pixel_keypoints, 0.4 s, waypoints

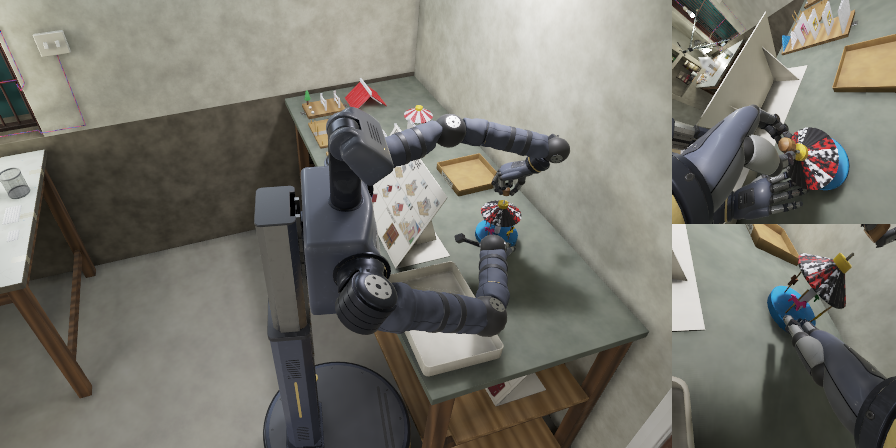R 491 136 1699, 5 72 69, 49 -62 61, 27, tips 56 104 74, 26 143 97, 4 149 106, -18 145 98, -40 123 85. L 545 -106 1680, 2 73 68, 90 28 -34, 17, tips 15 -32 124, 24 -65 125, 5 -63 125, -10 -43 56, -22 -41 51. Base. Camera 1273, -3 -74 -68

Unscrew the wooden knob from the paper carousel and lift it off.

R662521469653568470657556468t500500500i500500499m500499501r500501499l500499501 L681372467677423470670420468t502483494i498508497m500508497r500500500l501501501 B500500500
